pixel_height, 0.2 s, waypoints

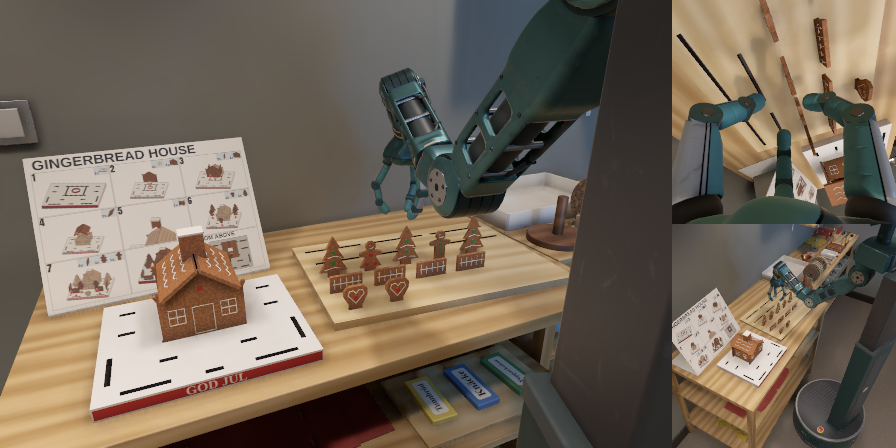R 129 313 895, -10 99 -10, -52 -13 -84, 48, tips 0 -33 153, 28 16 153, -28 16 152. Base. Camera 448, -1 36 93, 100 2 0

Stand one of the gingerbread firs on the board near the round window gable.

R429210122501508502501t500500500i500500500m500500500 B500500500
